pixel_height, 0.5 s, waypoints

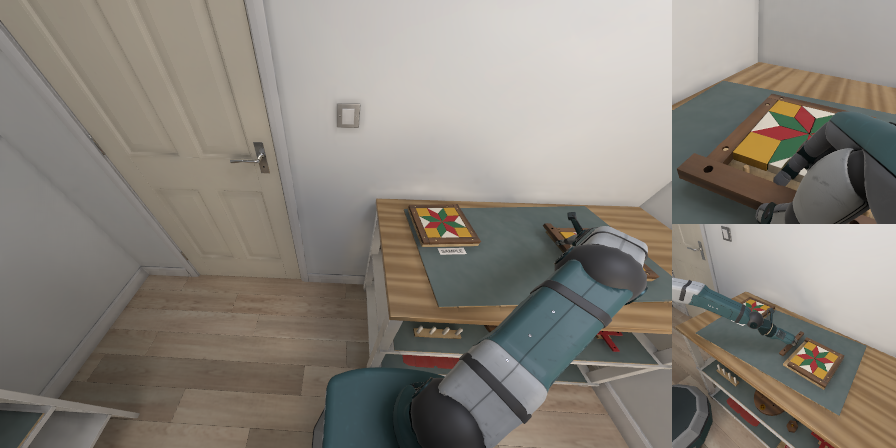R 823 616 519, 4 81 58, 100 -3 -4, 9, tips 15 30 124, 15 64 126, 7 43 69. Base. Camera 680, 0 71 71, 100 0 0

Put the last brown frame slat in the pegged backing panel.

R554247027500500501491t501505499i501496499m500500500 B500500499
